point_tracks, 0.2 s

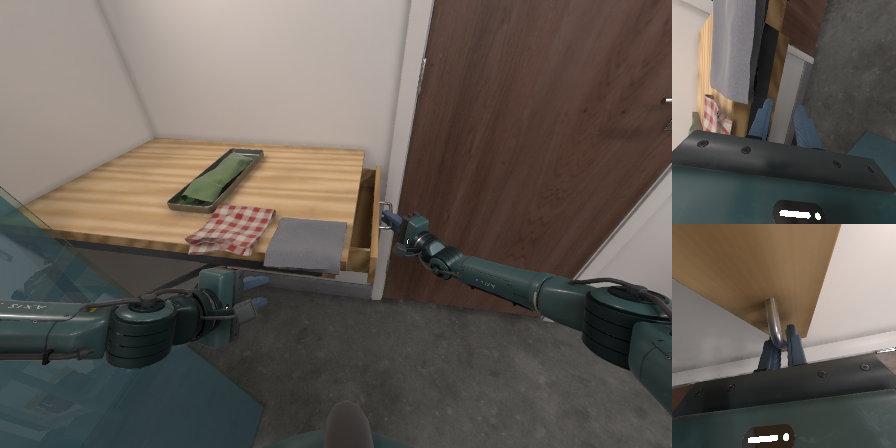R 143 -20 737, -54 -52 66, 1 -79 -62, 10. L -144 127 497, 39 1 92, -9 100 3, 31. Base. Head 2 38. Camera 1181, 0 -79 -62
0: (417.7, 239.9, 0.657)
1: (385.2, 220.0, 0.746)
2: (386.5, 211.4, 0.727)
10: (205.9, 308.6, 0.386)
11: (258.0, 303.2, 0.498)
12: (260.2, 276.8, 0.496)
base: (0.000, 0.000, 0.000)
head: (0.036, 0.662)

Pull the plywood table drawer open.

0: (430.6, 241.6, 0.653)
1: (397.0, 219.7, 0.739)
2: (398.1, 213.9, 0.726)
10: (206.2, 308.9, 0.385)
11: (258.2, 303.4, 0.497)
12: (260.4, 277.0, 0.496)
base: (0.000, 0.000, 0.001)
head: (0.037, 0.662)
